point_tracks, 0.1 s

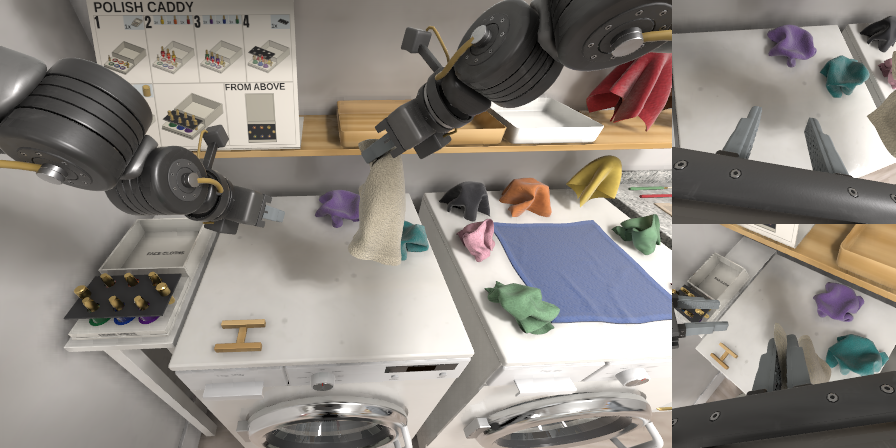R 59 -113 445, -51 23 83, 67 -50 55, 7. L -128 -22 499, 30 11 95, 92 24 -32, 50. Base. Head -3 41. Camera 558, 0 -75 -66
0: (433.4, 108.9, 0.345)
1: (367.2, 154.7, 0.437)
2: (377.5, 148.4, 0.452)
10: (215.5, 197.5, 0.386)
11: (279.7, 215.3, 0.488)
12: (246.7, 206.6, 0.511)
base: (0.000, 0.000, 0.000)
head: (-0.052, 0.720)

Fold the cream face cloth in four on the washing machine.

0: (442.2, 102.7, 0.350)
1: (372.7, 152.8, 0.435)
2: (380.7, 146.2, 0.452)
10: (220.6, 200.6, 0.383)
11: (286.5, 216.7, 0.483)
12: (254.1, 206.7, 0.508)
head: (-0.051, 0.719)
